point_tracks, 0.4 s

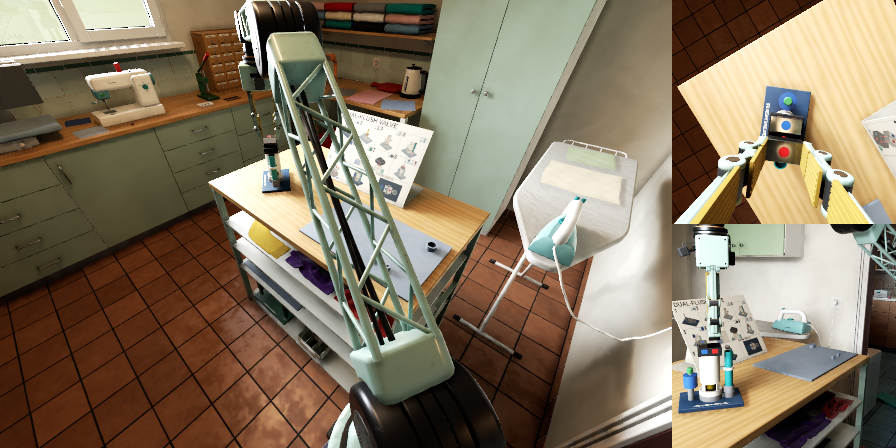R -263 -357 1078, 1 77 63, 99 -11 13, 47. Camera 642, 0 -77 -64
0: (262.4, 99.4, 1.002)
1: (258.9, 132.5, 1.074)
2: (276.3, 131.2, 1.083)

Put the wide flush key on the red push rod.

0: (259.5, 105.0, 0.993)
1: (260.1, 136.0, 1.081)
2: (274.8, 133.9, 1.085)
